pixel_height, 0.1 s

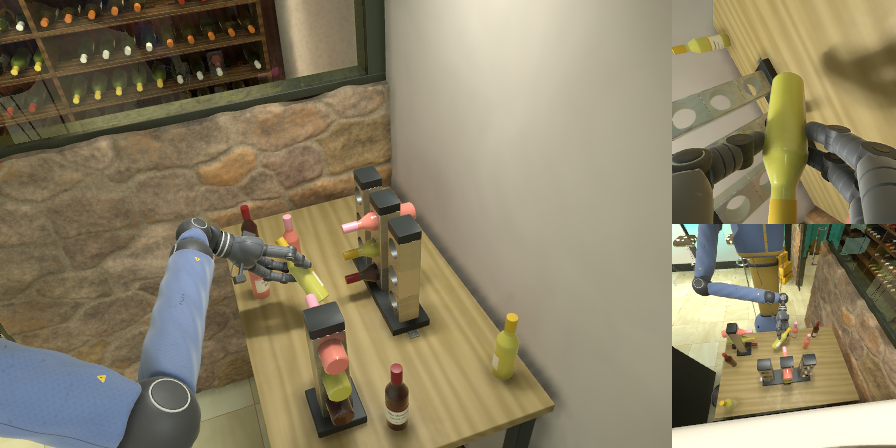R -163 849 930, 81 57 14, -58 73 37, 39, tips 0 -30 176, 15 31 178, -15 32 177. Base. Camera 1010, -5 61 79, 100 8 0

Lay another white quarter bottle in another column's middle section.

R294260171489486496486t500519494i500484496m500486496 B500500500
